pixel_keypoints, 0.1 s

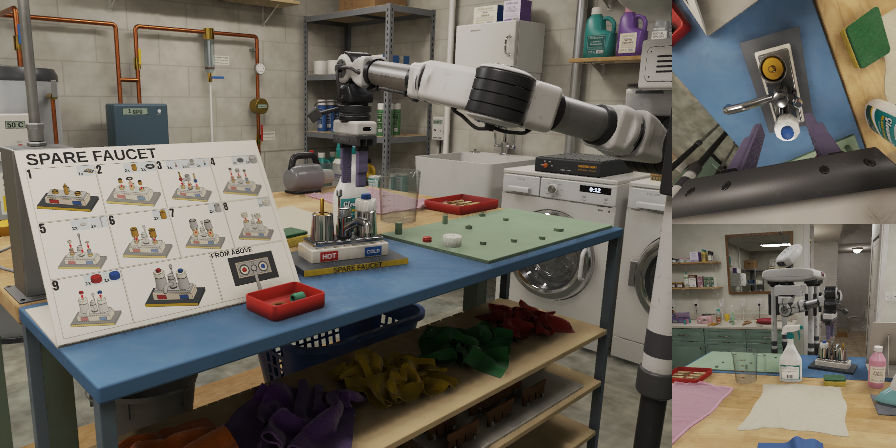R 36 -94 1248, -1 98 21, -42 -19 89, 57. Base. Camera 1208, 1 -98 -21

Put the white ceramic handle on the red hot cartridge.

R537359521546447521528440520 B500500500
